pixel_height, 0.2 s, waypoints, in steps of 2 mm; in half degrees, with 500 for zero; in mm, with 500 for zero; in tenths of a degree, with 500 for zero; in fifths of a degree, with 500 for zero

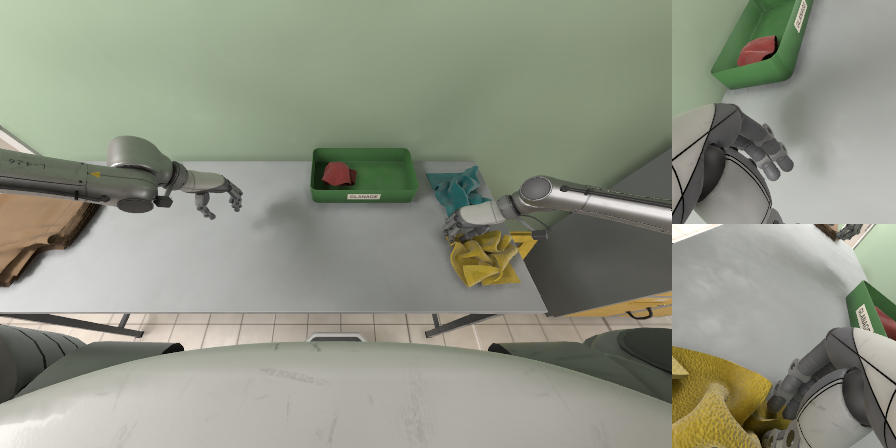R 373 606 339, -2 100 0, -99 -2 14, 15, tips 15 32 135, 25 63 136, 6 64 135, -11 62 132. L -322 521 378, -10 99 -9, -76 -14 -63, 50, tips 13 -18 134, 25 -84 135, 7 -84 135, -12 -84 132. Base. Head 0 57. Camera 1425, 0 84 54, 100 0 0

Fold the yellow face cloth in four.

R455237408500500500489t501507500i500494500m500495500r500494500 L223210452500500500499t500500500i500500500m500500501r500500500 B500500500 E500500
